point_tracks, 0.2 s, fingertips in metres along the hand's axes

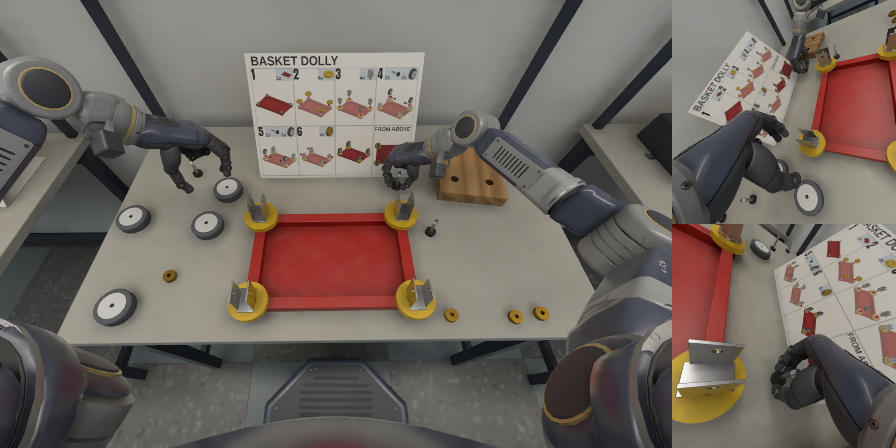R 160 -108 738, -1 54 84, -86 -43 26, 18, tips 15 28 125, 24 62 126, 6 61 126, -10 41 57, -21 40 52. L -246 -88 531, 5 60 80, -77 53 -35, 58, tips 15 -10 124, 23 -83 126, 6 -83 126, -10 -40 66, -21 -39 59. Base. Head 0 57. Camera 599, 0 -54 -84
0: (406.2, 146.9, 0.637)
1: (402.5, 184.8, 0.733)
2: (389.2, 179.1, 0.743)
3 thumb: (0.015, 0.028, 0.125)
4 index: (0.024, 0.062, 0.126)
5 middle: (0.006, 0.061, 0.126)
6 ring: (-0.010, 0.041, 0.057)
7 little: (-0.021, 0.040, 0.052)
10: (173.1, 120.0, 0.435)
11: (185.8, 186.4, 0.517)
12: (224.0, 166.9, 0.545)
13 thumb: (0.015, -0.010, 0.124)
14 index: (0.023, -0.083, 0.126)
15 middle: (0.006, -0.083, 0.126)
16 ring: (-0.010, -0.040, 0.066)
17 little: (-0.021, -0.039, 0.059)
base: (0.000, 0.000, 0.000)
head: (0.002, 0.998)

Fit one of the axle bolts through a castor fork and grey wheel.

0: (413.8, 135.4, 0.610)
1: (402.6, 175.8, 0.707)
2: (394.2, 171.7, 0.712)
3 thumb: (0.017, 0.048, 0.119)
4 index: (0.022, 0.052, 0.123)
5 middle: (0.006, 0.053, 0.122)
6 ring: (-0.011, 0.042, 0.057)
10: (174.9, 111.2, 0.434)
11: (192.3, 182.4, 0.508)
12: (224.8, 164.3, 0.537)
13 thumb: (0.015, -0.014, 0.124)
14 index: (0.023, -0.081, 0.126)
15 middle: (0.006, -0.081, 0.126)
16 ring: (-0.010, -0.040, 0.065)
